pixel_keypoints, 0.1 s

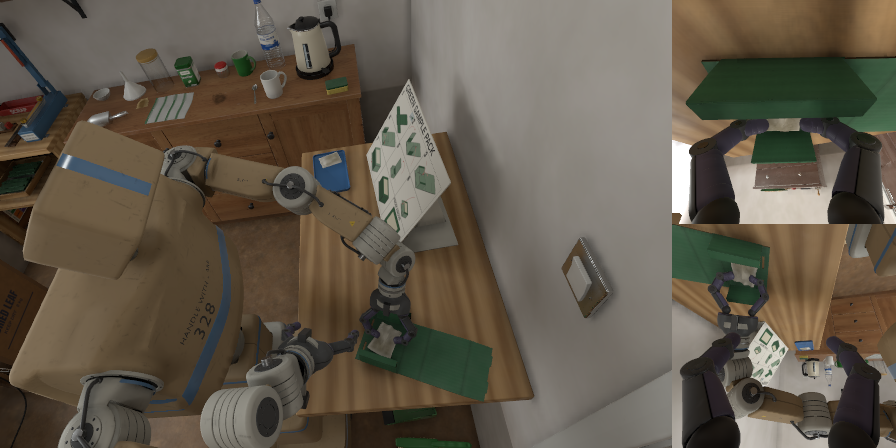R -23 211 751, 26 -7 96, -97 -7 25, 103, tips 0 -60 146, 0 59 147. L 121 279 917, -1 89 45, 93 18 -33, 32, tips 0 25 130, 0 -24 131. Base. Camera 922, -16 -59 -79

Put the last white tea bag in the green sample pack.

R467694500518664499457651501t500501500i500500500 L553611497558675498540667496t500500499i500500500 B500500500
